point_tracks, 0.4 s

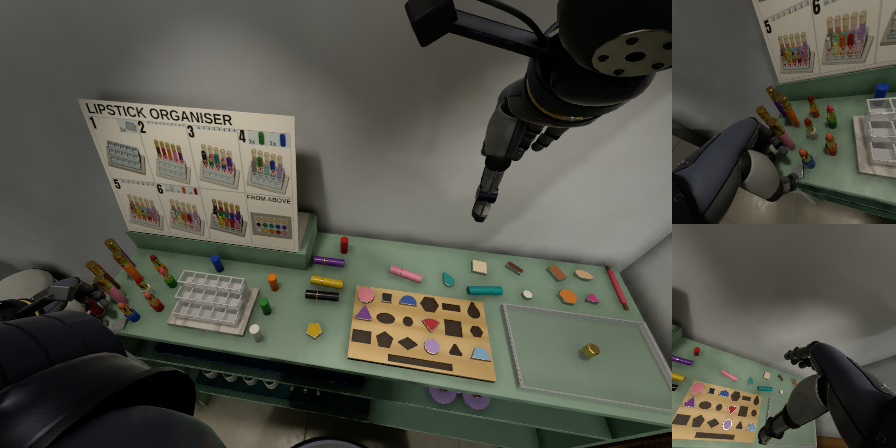R 173 -55 351, 0 66 75, 41 -68 60, 96, tips 15 -12 123, 21 106 124, 4 106 125, -13 107 122, -28 104 102. L -462 173 607, 20 57 79, 42 68 -60, 17, tips 15 -24 124, 16 -69 125, 6 -43 74, -10 -40 66, -21 -39 59. Base. Camera 643, 0 -66 -75
0: (539.7, 65.3, 0.260)
1: (480.4, 208.6, 0.316)
2: (492.4, 147.9, 0.385)
3: (0.015, -0.012, 0.123)
4: (0.021, 0.106, 0.124)
5: (0.004, 0.106, 0.125)
6: (-0.013, 0.107, 0.122)
7: (-0.028, 0.104, 0.102)
10: (42.9, 285.9, 0.512)
11: (100.8, 319.1, 0.596)
12: (101.5, 302.9, 0.618)
13: (0.015, -0.024, 0.124)
14: (0.016, -0.069, 0.125)
15: (0.006, -0.043, 0.074)
16: (-0.010, -0.040, 0.066)
17: (-0.021, -0.039, 0.059)
base: (0.000, 0.000, 0.000)

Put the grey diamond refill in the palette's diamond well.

0: (539.5, 65.3, 0.260)
1: (480.3, 208.5, 0.316)
2: (492.3, 147.9, 0.385)
10: (48.4, 289.7, 0.521)
11: (104.6, 321.8, 0.605)
12: (105.1, 305.7, 0.628)
14: (0.015, -0.070, 0.125)
16: (-0.010, -0.041, 0.066)
17: (-0.021, -0.039, 0.060)
